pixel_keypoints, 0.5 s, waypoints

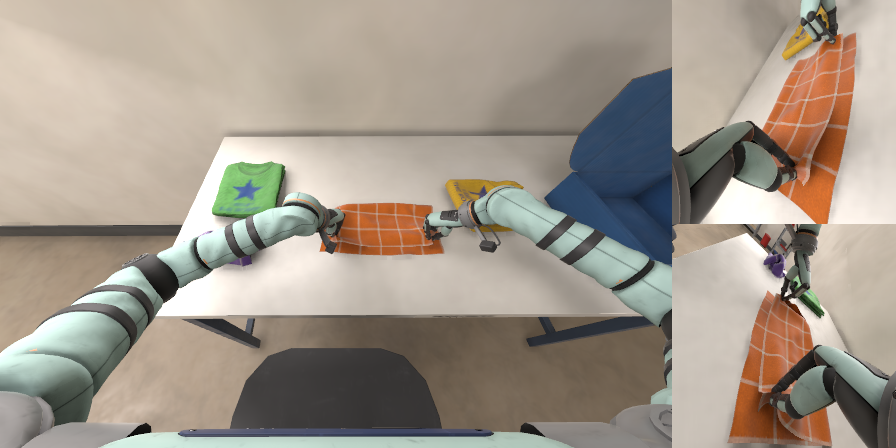R 258 35 624, 0 58 82, -88 -39 27, 0, tips 11 30 104, 15 39 104, 5 38 53. L -4 25 631, 0 57 82, -59 66 -46, 0, tips 11 -33 103, 14 -43 104, 5 -38 53. Base. Head 0 48. Camera 565, 0 -58 -82

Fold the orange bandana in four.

R609486501595528501588523501t504519492i504482490m500500500 L498482500496525500500517500t507468481i507529480m500500500 B500500500
